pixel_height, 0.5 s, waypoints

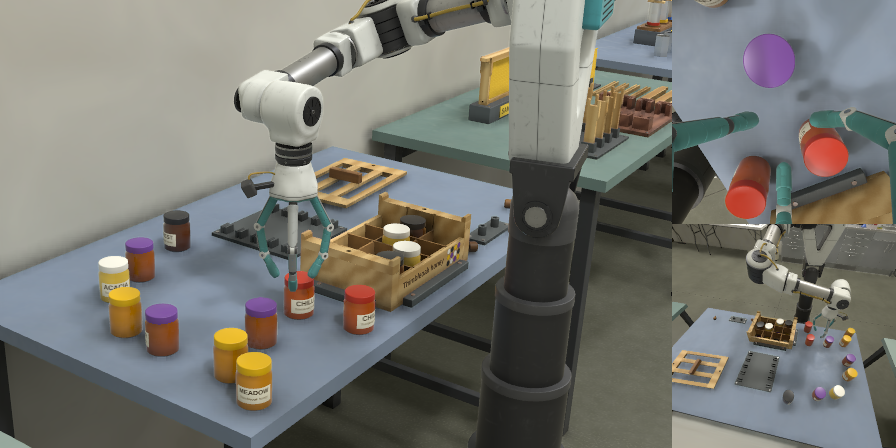R -52 698 1496, 1 100 0, -2 0 100, 56, tips 0 -34 199, 30 17 199, -30 17 199. Base. Camera 800, 1 37 93, 100 -3 0

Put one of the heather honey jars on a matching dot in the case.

R260290097500512501501t500500500i500500500m500500500 B500500500
